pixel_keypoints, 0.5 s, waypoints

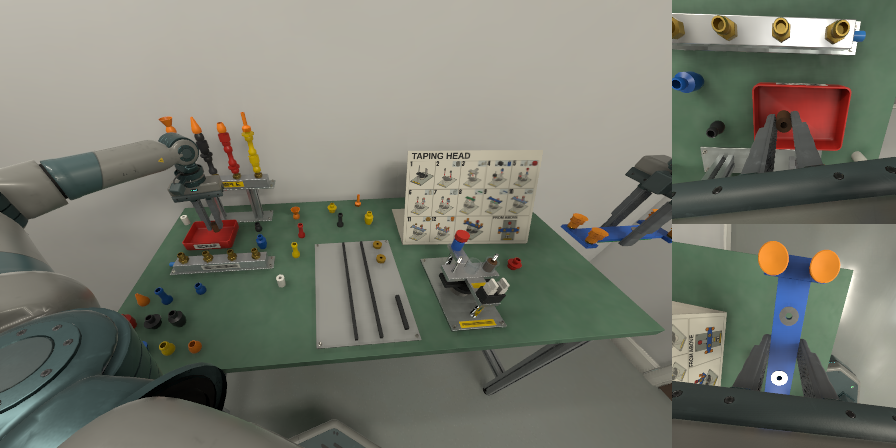R 660 22 542, 0 74 67, 7 67 -74, 37. L -397 3 759, 0 74 67, -97 17 -19, 21. Base. Head 26 42. Camera 579, 0 -74 -67

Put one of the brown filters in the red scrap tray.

R829448498771502490790523507 L367467525376512523386508521 B500500500
